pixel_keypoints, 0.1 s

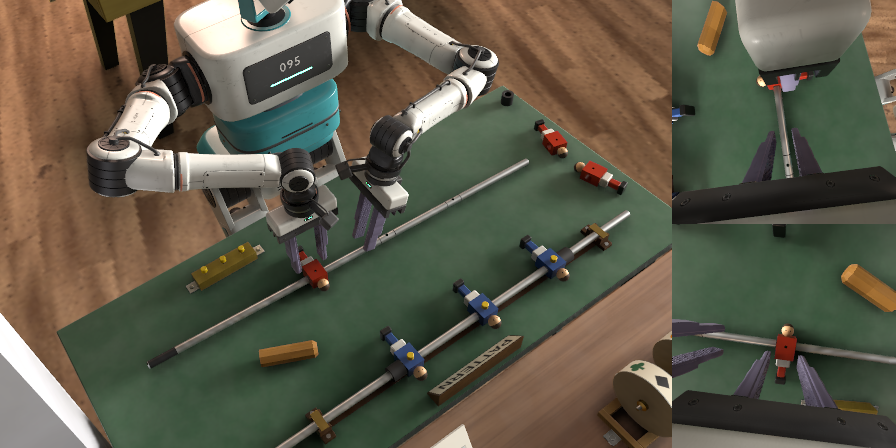R -55 71 1403, 6 64 77, -85 44 -30, 49. L 58 29 1424, -16 72 67, -53 -64 56, 30. Base. Camera 1172, -7 -63 -77

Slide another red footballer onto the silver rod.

R467481485485529485460550486 L542440487520489494541525483 B500500500
